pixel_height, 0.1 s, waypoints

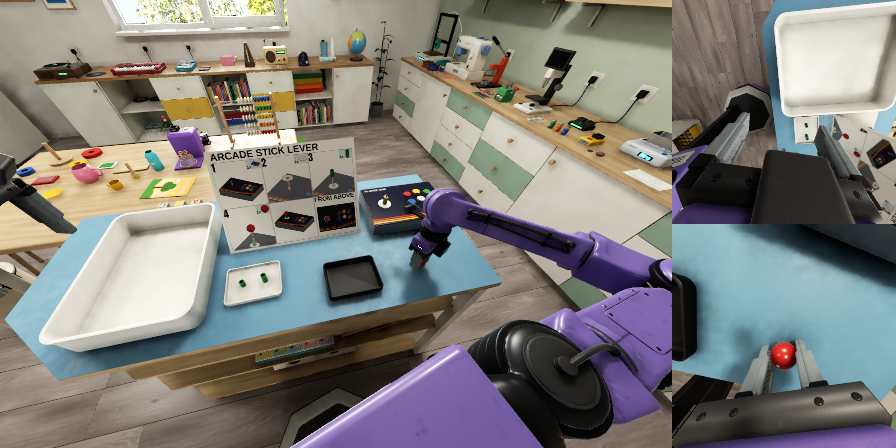R 240 543 362, 0 100 0, 78 0 63, 33. L -424 253 179, 0 100 0, 5 0 100, 94. Head -26 47. Camera 575, 0 73 68, 100 0 0

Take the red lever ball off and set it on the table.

R418262024500501500467 L026253322500500500500 E503495
